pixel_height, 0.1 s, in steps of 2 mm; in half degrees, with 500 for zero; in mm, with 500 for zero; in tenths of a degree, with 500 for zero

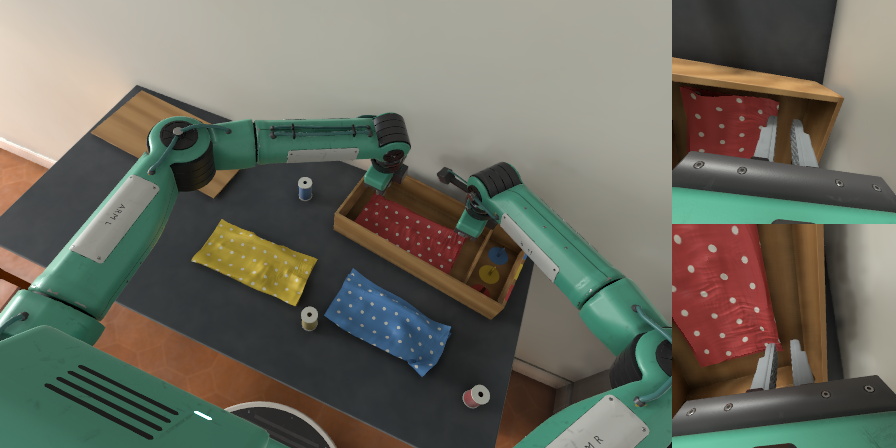R 332 805 487, 9 98 17, 50 -19 84, 17. L 151 800 593, 10 98 18, 51 -21 83, 17. Base. Camera 1706, 4 85 52, 100 -5 0

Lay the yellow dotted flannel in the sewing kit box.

R465226451 L383185454 B500500500
